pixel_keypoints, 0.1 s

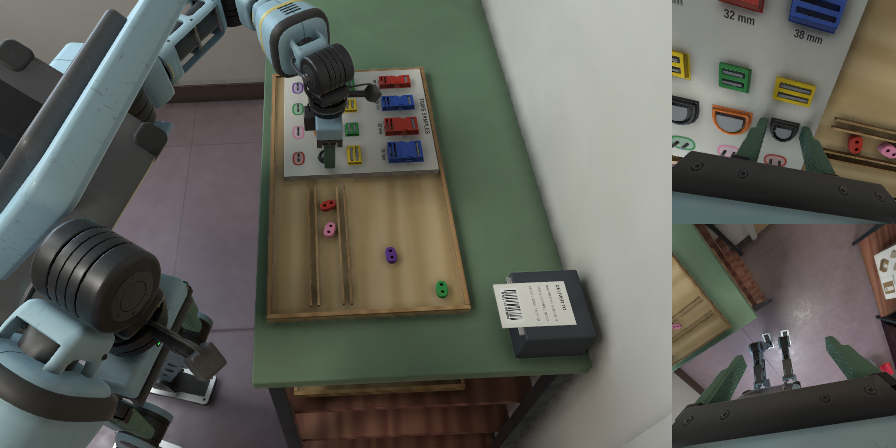R -179 158 621, 2 57 82, -27 79 -55, 110. L -14 -142 1156, 1 57 82, 5 82 -57, 45. Base. Camera 907, -2 -57 -82

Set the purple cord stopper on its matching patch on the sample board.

R298647500 L493318481494405482494367483 B500500500
